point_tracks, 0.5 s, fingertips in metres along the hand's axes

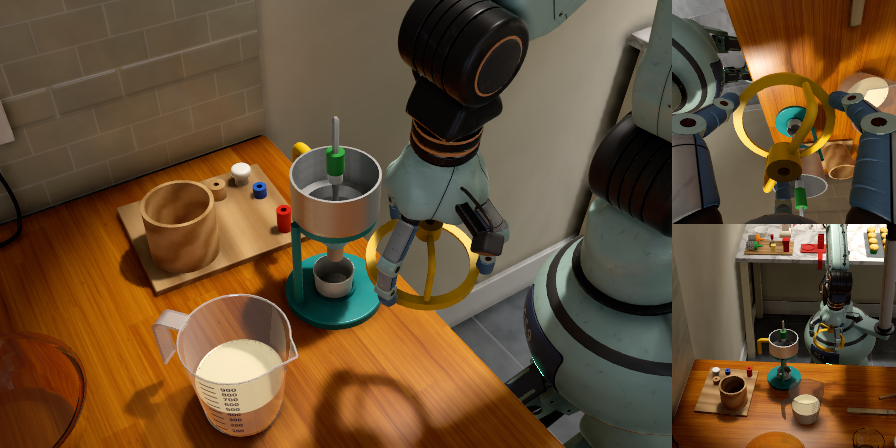R 90 31 705, -2 67 74, -99 -12 8, 109, tips 0 -62 147, 55 30 146, -55 30 147. Base. Camera 713, 0 -74 -67
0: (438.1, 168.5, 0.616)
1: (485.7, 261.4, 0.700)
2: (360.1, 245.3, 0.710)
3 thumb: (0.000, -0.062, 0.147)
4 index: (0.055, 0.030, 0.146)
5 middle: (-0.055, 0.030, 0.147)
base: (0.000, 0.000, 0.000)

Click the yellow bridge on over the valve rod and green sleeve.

0: (379.3, 22.5, 0.619)
1: (425.4, 128.9, 0.707)
2: (314.9, 121.9, 0.709)
3 thumb: (0.000, -0.024, 0.142)
4 index: (0.001, 0.002, 0.131)
5 middle: (-0.003, 0.001, 0.131)
